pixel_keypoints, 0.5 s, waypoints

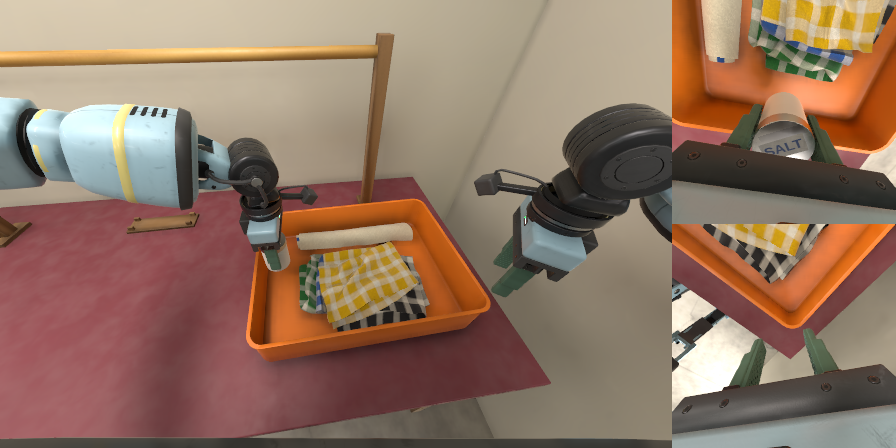R 267 80 358, -1 71 70, 49 -60 62, 50. L -130 62 489, 0 71 70, 12 69 -71, 55. Base. Head 0 45. Camera 1317, 0 -71 -70

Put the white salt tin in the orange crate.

R717491499 L435511571445584567446547552
